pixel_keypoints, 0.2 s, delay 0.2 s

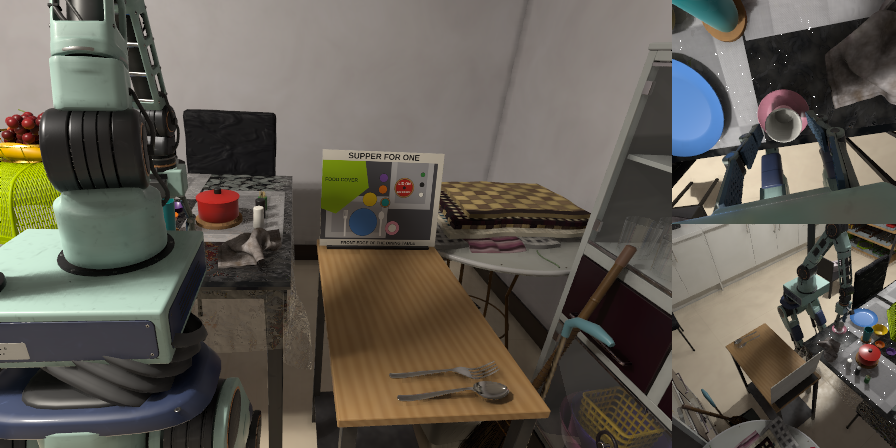R -388 43 899, -6 92 40, 98 -3 21, 76. Base. Camera 1248, 6 -91 -41

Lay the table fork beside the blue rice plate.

R357442477349515489374517470 B500500500
